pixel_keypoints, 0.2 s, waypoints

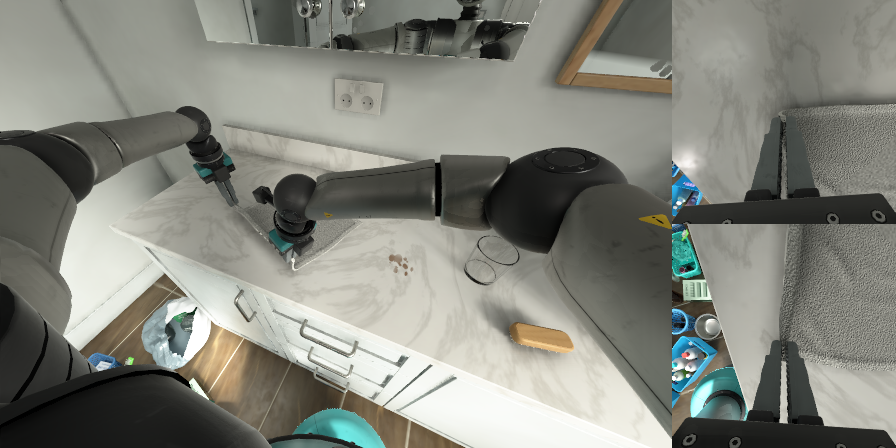R -106 72 515, -23 48 85, 70 -52 48, 5. L -302 -68 653, 1 63 77, 70 -56 45, 4. Camera 470, 0 -70 -71

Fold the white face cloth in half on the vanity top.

R470478506463522511468515504 L389393487409441496404445504
